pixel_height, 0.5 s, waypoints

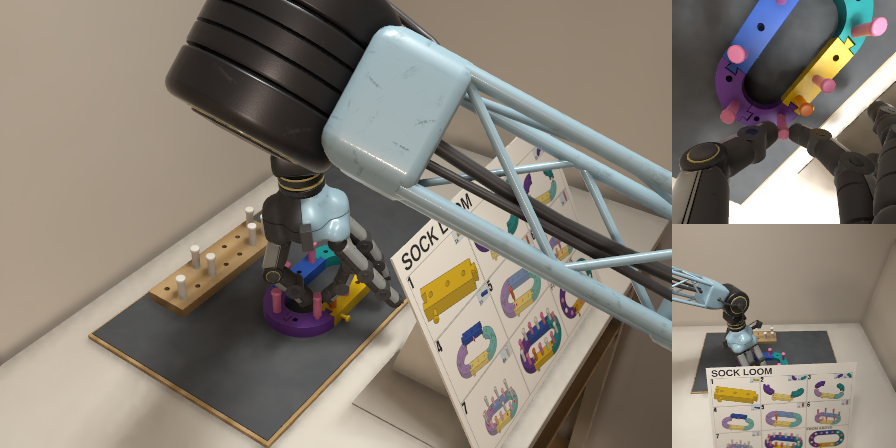R -10 742 855, 11 99 0, 99 -11 5, 9, tips 0 -18 175, 30 95 176, 0 14 177, -30 105 172. Base. Camera 823, 1 59 81, 100 -2 0

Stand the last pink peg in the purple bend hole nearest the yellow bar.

R316294073500500500502t500499500i500500500m500501500r500500501
